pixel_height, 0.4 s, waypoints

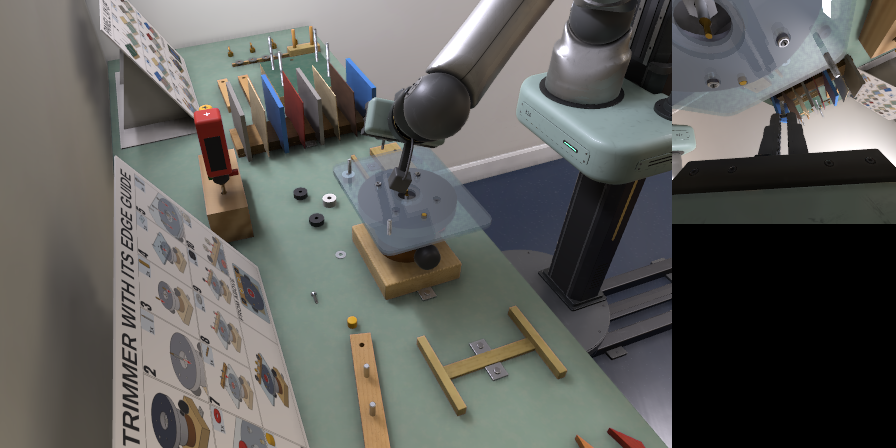R 59 455 735, -20 62 76, -96 -27 -3, 8. Base. Camera 641, -3 66 75, 100 5 0

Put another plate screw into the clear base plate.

R417153190537468490492 B500500500
